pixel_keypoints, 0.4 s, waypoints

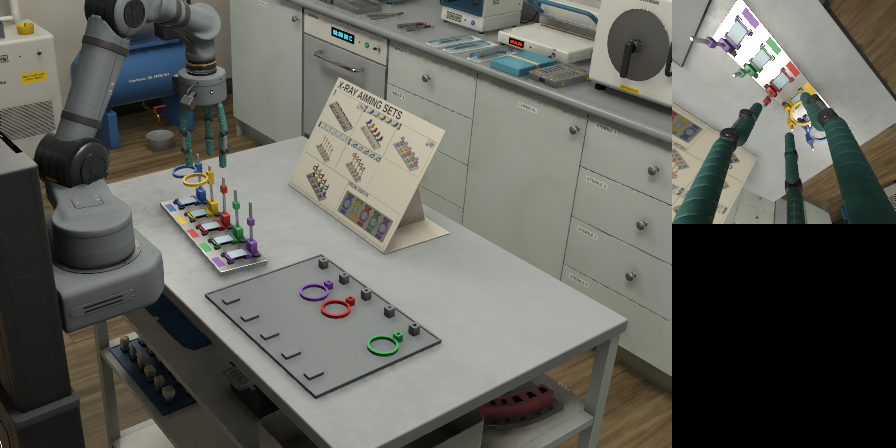R -286 -148 1913, -1 88 47, -87 23 -44, 69. Base. Camera 951, 2 -88 -47

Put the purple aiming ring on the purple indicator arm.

R412357443434431447394444442 B500500500
